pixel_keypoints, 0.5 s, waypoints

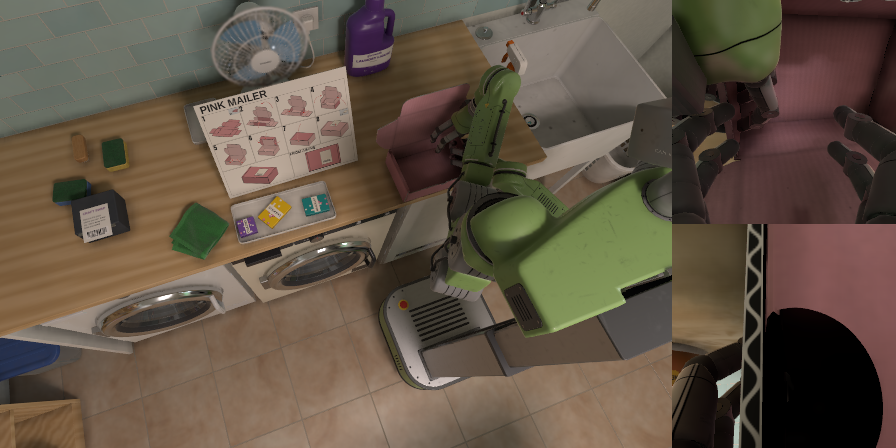R 390 -243 1270, -28 -46 84, -94 30 -15, 5, tips 18 -11 144, 18 10 143, -18 10 145, -18 -10 143. L 345 -248 1201, -22 37 91, -92 22 -31, 84, tips 18 50 147, 18 -50 147, -18 -50 146, -18 50 147. Base. Camera 2021, 2 -36 -93

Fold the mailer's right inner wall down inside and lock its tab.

R642407508623387507618389508t500501500i500497499m500491496r500504499 L632340506597381504628372507t500500500i500499500m500500500r500500500 B500500500
